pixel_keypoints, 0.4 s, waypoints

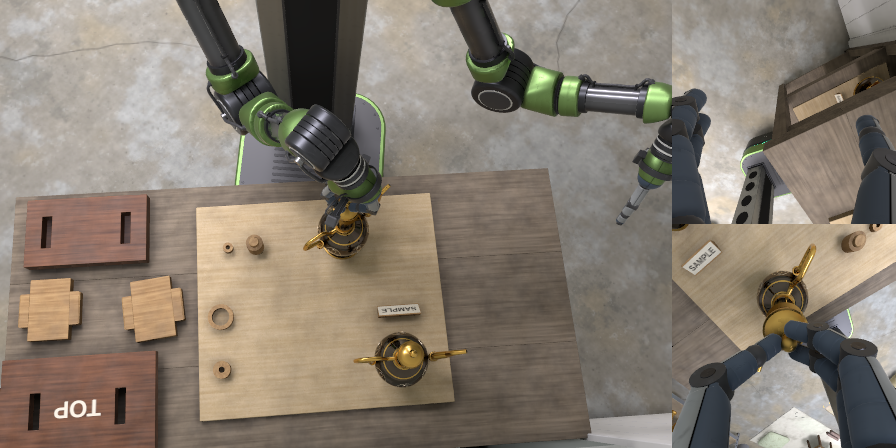R 23 -35 1145, -7 27 96, -91 -41 5, 2, tips 0 -10 144, 12 9 145, -12 11 146. L 616 -73 1310, 9 32 94, -49 84 -24, 126, tips 0 75 145, 12 -74 147, -12 -74 147. Base. Camera 1388, 3 -27 -96

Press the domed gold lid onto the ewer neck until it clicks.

R521442513516476513508470512t500507497i500495498m500493497 B500500500
